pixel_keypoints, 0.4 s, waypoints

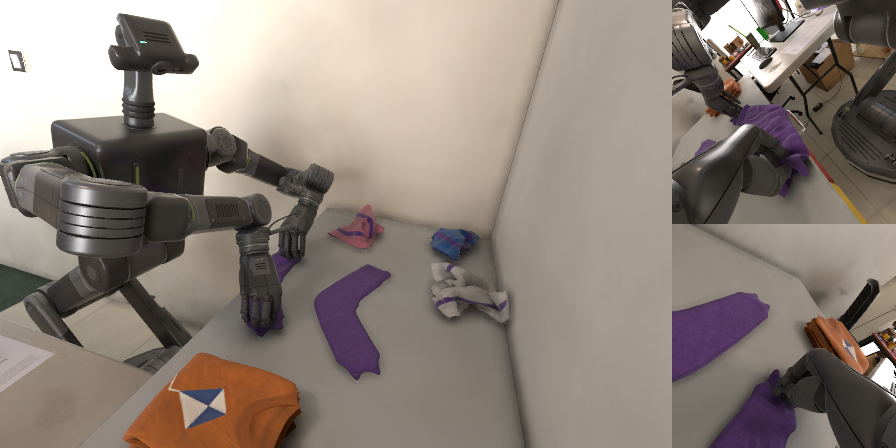R -140 195 748, -9 91 39, 41 40 -82, 0, tips 13 61 119, 22 49 125, 3 47 125, -12 47 122, -28 49 110. L -128 80 1016, -9 92 39, 45 -31 84, 0, tips 16 -48 121, 21 -60 126, 3 -54 124, -13 -50 122, -27 -52 109. Base. Camera 1304, 9 -91 -40

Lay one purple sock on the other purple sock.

R431552494429623498432635491t502479505i499507501m501507500r500509500l500509500 L456483500456540500452544500t504470481i498524489m502509496r500500500l500500500 B500500500
